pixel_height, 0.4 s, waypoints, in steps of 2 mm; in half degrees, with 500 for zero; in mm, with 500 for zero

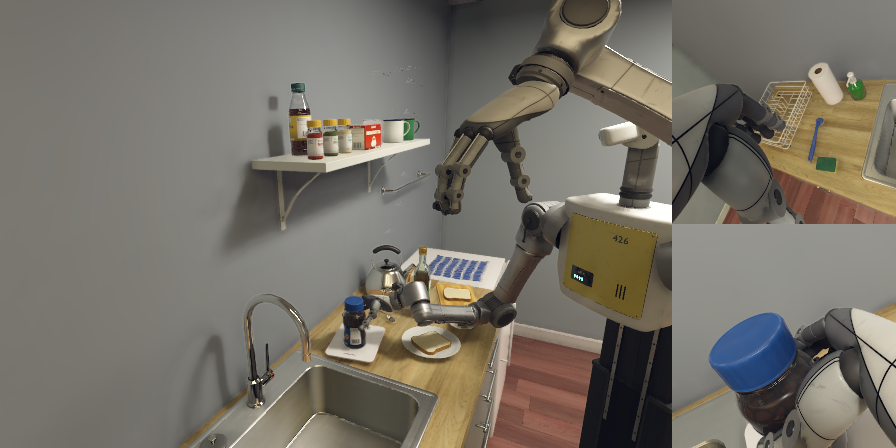R 36 678 1173, -74 52 -43, -50 0 87, 73, tips 11 4 134, 26 92 135, 7 94 135, -11 90 131. L 193 112 501, 0 100 0, 95 0 31, 104, tips 9 10 133, 25 -112 135, 6 -113 135, -11 -113 131. Camera 1697, -1 27 96, 100 4 0

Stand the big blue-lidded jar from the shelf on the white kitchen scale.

R352319511500500500506t499496500i500506500m500506500r500506500 L482196793500500500500
